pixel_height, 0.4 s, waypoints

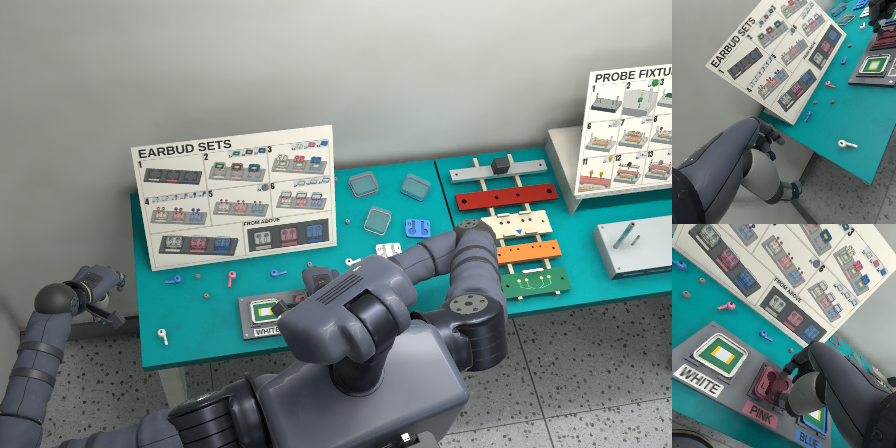R 68 1612 764, 0 100 -1, -18 1 98, 8, tips 15 30 125, 16 63 125, 6 43 74, -10 41 66, -21 39 60. L -338 1531 706, 1 100 1, -33 1 -94, 40, tips 15 -9 124, 15 -85 125, 6 -43 74, -10 -40 66, -21 -39 60. Base. Camera 1659, 6 86 51, 100 -7 0

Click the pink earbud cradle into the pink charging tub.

R310301038t500501500i500499500m500500500r500500500l500500500 L110302128500500500501t500500500i500501500m500500500r500500500l500500500 B500500500
